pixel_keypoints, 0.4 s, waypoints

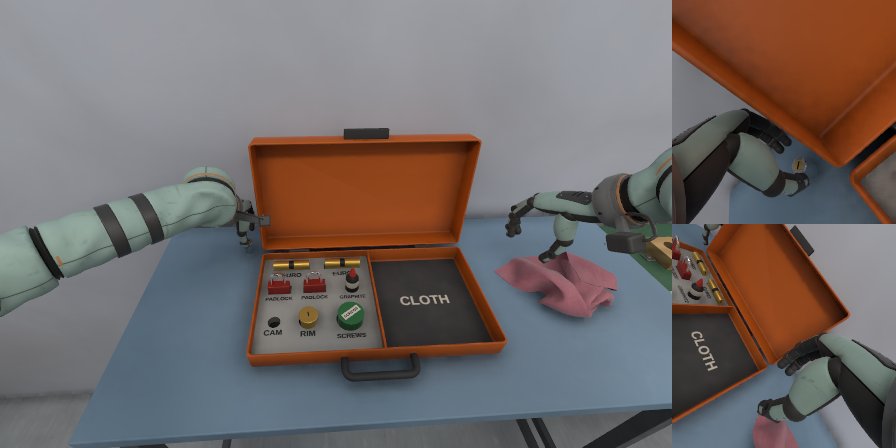R 292 28 476, -5 72 70, -43 -64 63, 44, tips 12 11 105, 18 67 105, 3 68 105. L -187 23 665, -1 73 68, 6 68 -73, 38, tips 13 -14 104, 18 -64 105, 3 -65 106. Base. Camera 493, 1 -77 -64

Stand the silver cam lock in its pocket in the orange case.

R736430500709550497673504503t500500500i500500500m500500500 L402460523411542517415510523t500500500m500500500
